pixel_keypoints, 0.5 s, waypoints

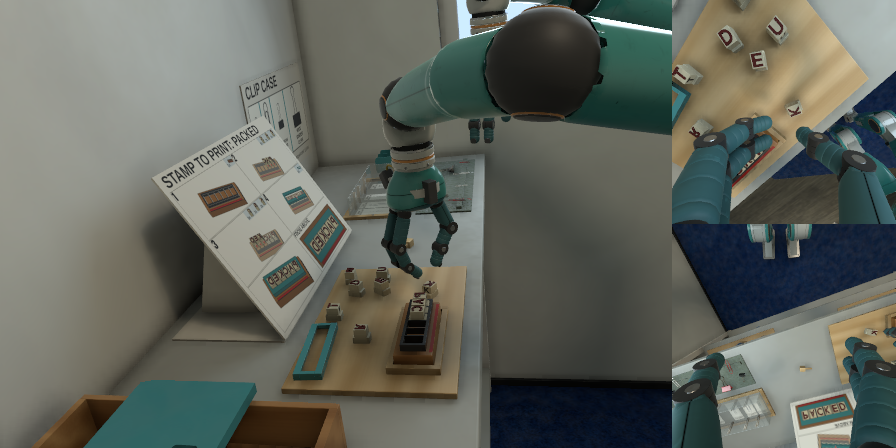R 272 -173 990, 15 93 35, -50 37 -78, 126, tips 0 -75 146, 12 74 147, -12 74 147. L 130 55 856, 15 93 35, 89 -28 37, 25, tips 0 22 145, 12 -21 146, -12 -20 147. Camera 446, -15 -93 -35

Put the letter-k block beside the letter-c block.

R652242500 L580447533598550532577563533t500500500i500500500m500500500
